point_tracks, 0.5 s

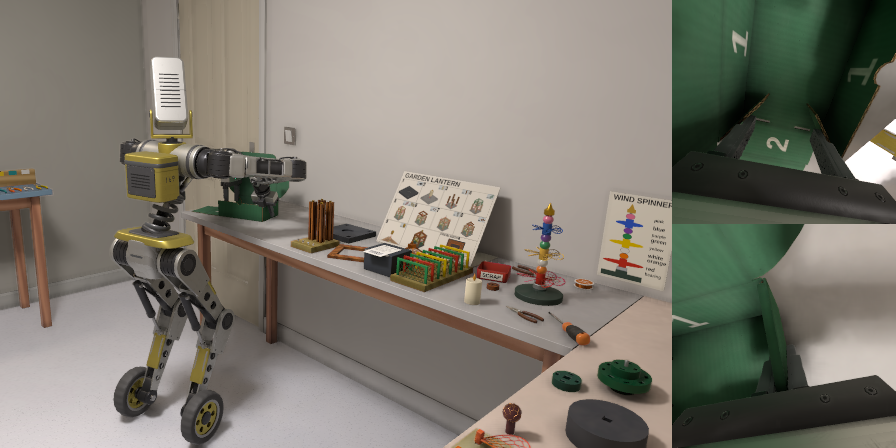R -300 -46 2562, 16 73 66, 92 13 -36, 10. L -487 -111 2622, -4 97 25, -37 22 -90, 76. Base. Camera 620, 4 -97 -25
0: (262.7, 192.6, 2.482)
1: (266.3, 212.5, 2.567)
2: (272.0, 213.3, 2.556)
10: (230.3, 173.7, 2.593)
11: (224.9, 201.0, 2.579)
12: (236.1, 197.3, 2.666)
base: (0.000, 0.000, 0.000)

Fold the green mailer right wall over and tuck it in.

0: (262.8, 196.7, 2.485)
1: (266.6, 216.2, 2.571)
2: (272.2, 216.9, 2.560)
10: (222.2, 165.1, 2.602)
11: (218.0, 191.9, 2.597)
12: (226.8, 189.4, 2.664)
